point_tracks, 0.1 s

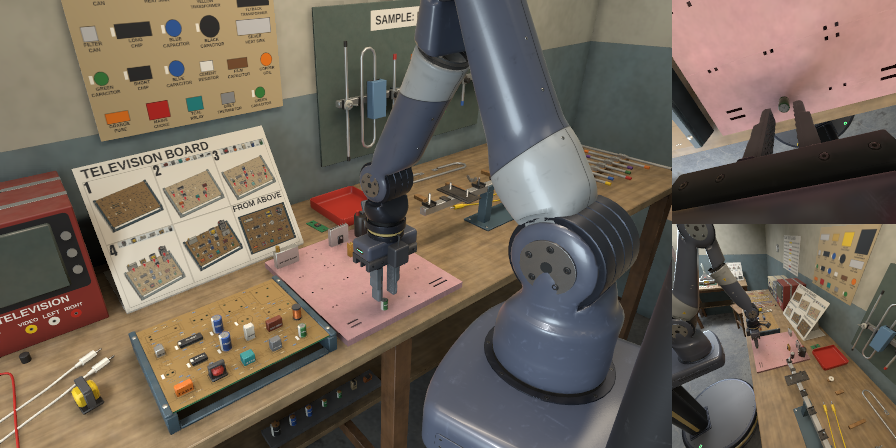R 91 123 869, 4 88 47, 82 -30 49, 24. Base. Camera 564, -4 -88 -47
0: (384.5, 232.9, 0.813)
1: (374.4, 293.6, 0.859)
2: (392.8, 284.9, 0.880)
base: (0.000, 0.000, 0.000)

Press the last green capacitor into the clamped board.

0: (384.1, 234.1, 0.814)
1: (374.1, 294.6, 0.860)
2: (392.5, 285.9, 0.881)
